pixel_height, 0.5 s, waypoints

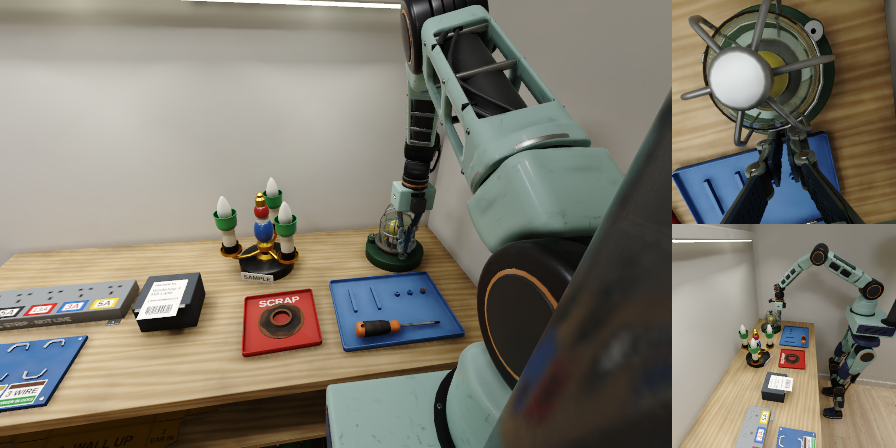R 201 494 723, 0 100 0, 99 0 15, 7. Base. Camera 580, 1 51 86, 100 -2 0

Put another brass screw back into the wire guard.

R403246077500500500493 B500500500
